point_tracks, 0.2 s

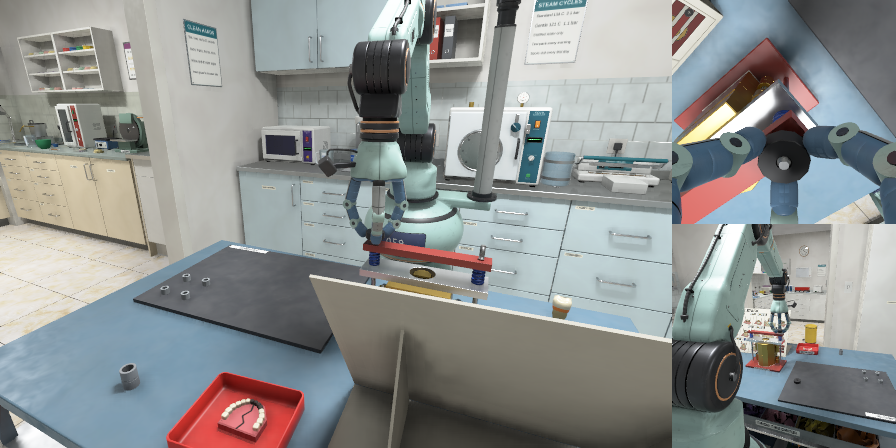R 66 12 572, 0 95 31, 6 -31 95, 27, tips 0 -21 146, 19 11 146, -18 11 147. Base. Camera 1262, 0 -95 -32
0: (377.3, 158.2, 0.535)
1: (375.2, 235.0, 0.550)
2: (373.8, 225.9, 0.594)
3: (0.000, -0.021, 0.146)
4: (0.019, 0.011, 0.146)
5: (-0.018, 0.011, 0.147)
base: (0.000, 0.000, 0.000)

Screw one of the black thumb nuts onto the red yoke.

0: (377.3, 158.9, 0.535)
1: (375.4, 236.4, 0.546)
2: (373.6, 225.7, 0.598)
3: (0.000, -0.026, 0.146)
4: (0.023, 0.013, 0.146)
5: (-0.022, 0.013, 0.147)
